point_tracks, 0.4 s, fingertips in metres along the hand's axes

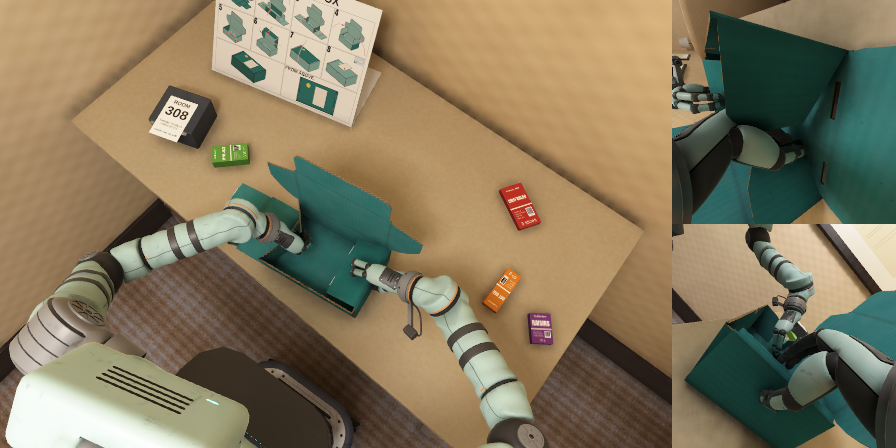R 62 119 1103, -32 14 94, -78 -60 -18, 41, tips 14 12 104, 17 65 105, 3 68 104. L -74 24 1196, 35 -25 90, -73 -67 10, 0, tips 23 -33 104, 18 -43 105, 5 -35 101. Base. Camera 1144, -1 -37 -93
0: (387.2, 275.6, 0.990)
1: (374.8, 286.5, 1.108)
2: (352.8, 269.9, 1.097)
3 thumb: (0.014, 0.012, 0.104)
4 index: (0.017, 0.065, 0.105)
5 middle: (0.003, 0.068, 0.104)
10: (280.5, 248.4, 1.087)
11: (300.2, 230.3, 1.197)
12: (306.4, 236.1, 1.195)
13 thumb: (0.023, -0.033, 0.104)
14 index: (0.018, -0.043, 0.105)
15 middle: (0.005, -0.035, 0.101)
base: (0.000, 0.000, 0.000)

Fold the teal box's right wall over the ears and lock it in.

0: (386.6, 275.1, 0.991)
1: (373.7, 285.7, 1.108)
2: (352.7, 269.9, 1.098)
3 thumb: (0.012, 0.014, 0.104)
4 index: (0.017, 0.067, 0.105)
5 middle: (0.003, 0.066, 0.104)
10: (281.1, 248.2, 1.092)
11: (302.5, 230.3, 1.200)
12: (308.5, 236.3, 1.197)
13 thumb: (0.016, -0.050, 0.097)
14 index: (0.017, -0.034, 0.101)
15 middle: (0.004, -0.031, 0.097)
